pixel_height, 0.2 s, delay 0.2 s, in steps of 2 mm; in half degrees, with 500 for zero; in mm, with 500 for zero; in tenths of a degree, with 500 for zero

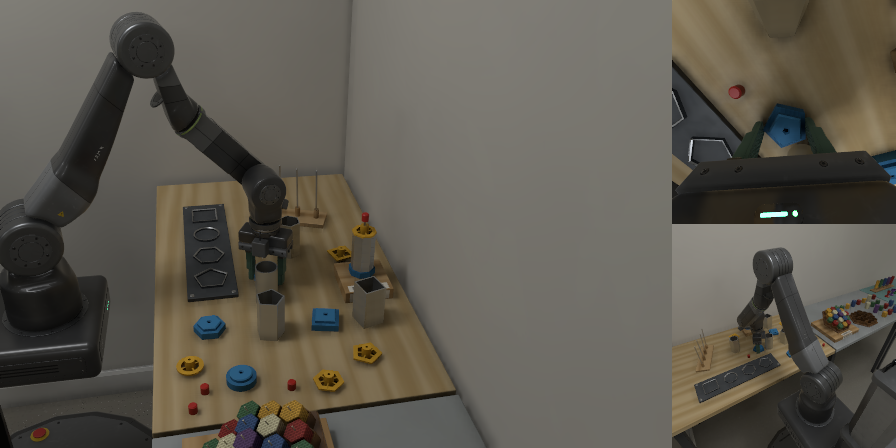R -125 852 1219, 0 100 0, 97 0 -26, 58. Base. Camera 1672, 2 50 86, 100 -4 0

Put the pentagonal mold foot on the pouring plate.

R253264425500496500499 B500500500
